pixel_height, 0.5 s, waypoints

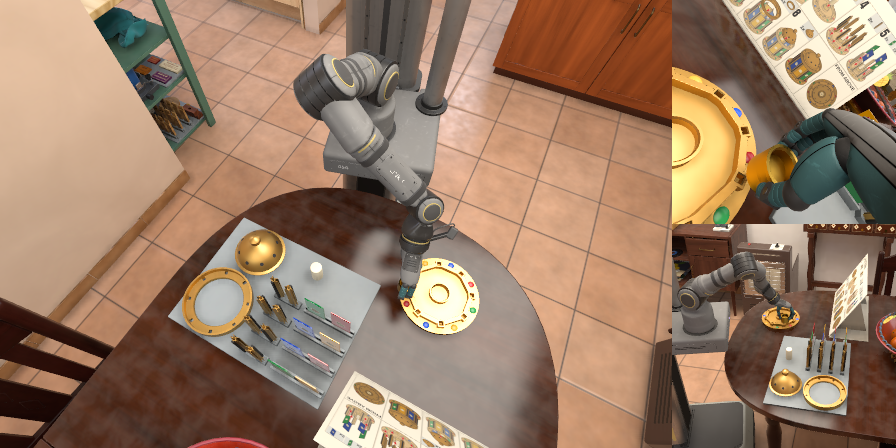R 152 839 306, -1 100 0, -28 0 -96, 34, tips 13 15 104, 18 62 105, 3 61 105. Base. Camera 918, -2 87 49, 100 2 0

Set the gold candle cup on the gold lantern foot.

R443286067500500500485t501517496i499488497m500494498
